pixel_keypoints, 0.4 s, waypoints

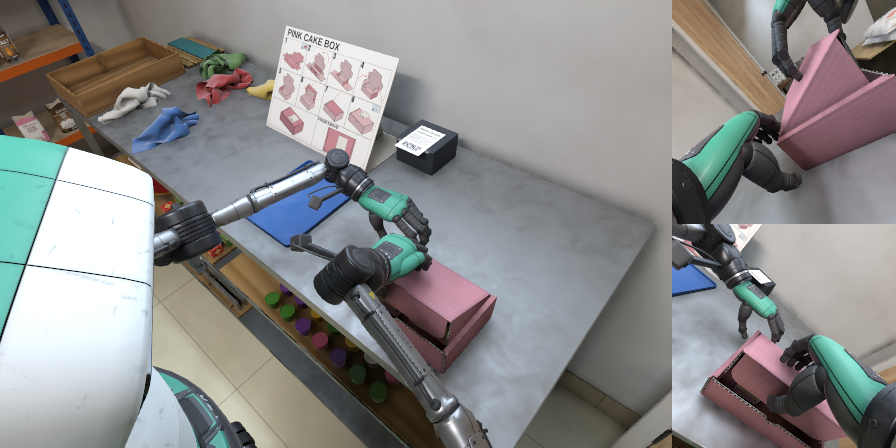R 103 90 740, 23 55 80, 58 -74 34, 55, tips 15 10 124, 21 80 126, 4 81 125, -12 81 121, -28 83 109. L 142 45 881, 44 81 39, -63 -3 77, 62, tips 15 -8 125, 20 -85 125, 4 -86 125, -13 -86 122, -27 -88 110. Base. Camera 1510, -10 -70 -71

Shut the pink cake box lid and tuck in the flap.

R544537512544609513563568507t500507500i500496500m500499500r500495500l500496500 L543460500553529498580533503t500500499i501500500m500500500r500499500l500500500 B500500500
